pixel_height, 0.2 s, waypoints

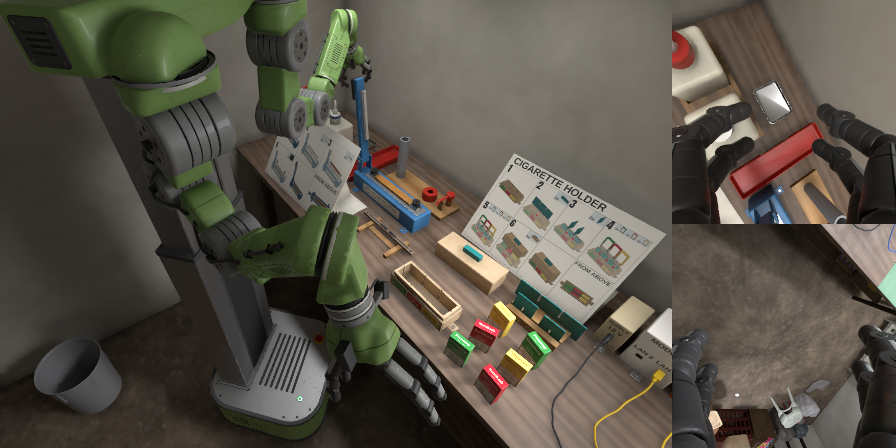R 61 538 216, 30 90 -30, 85 -40 -35, 126, tips 18 -74 147, 18 74 147, -18 74 147, -18 -74 147. L 65 571 1383, 18 87 47, 97 -23 6, 56, tips 18 36 147, 18 -36 147, -18 -36 147, -18 36 146. Base. Camera 898, -1 69 72, 100 1 0

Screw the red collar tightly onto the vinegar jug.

R384392360m500500500r500500500 L368076333495486486501t500500500i500500499m500501499r500500500 B500500499
